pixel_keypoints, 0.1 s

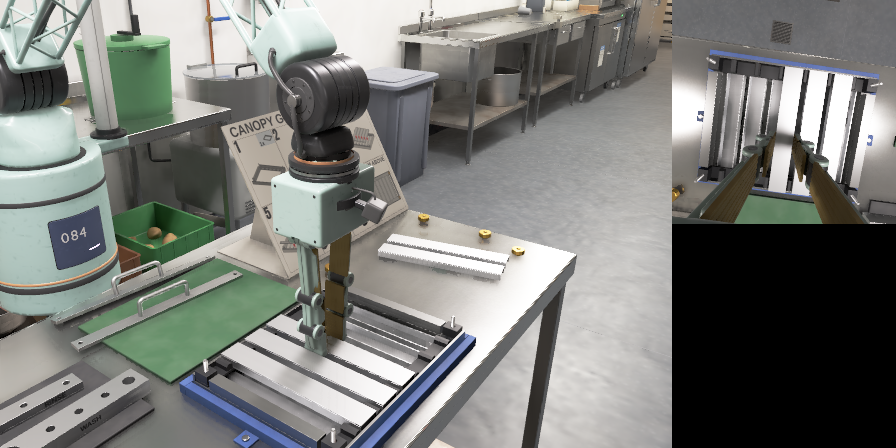R -14 152 874, 0 91 41, -60 33 -73, 33. Base. Camera 1422, 0 -91 -41

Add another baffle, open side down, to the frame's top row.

R488541499503638506475670493 B500500500
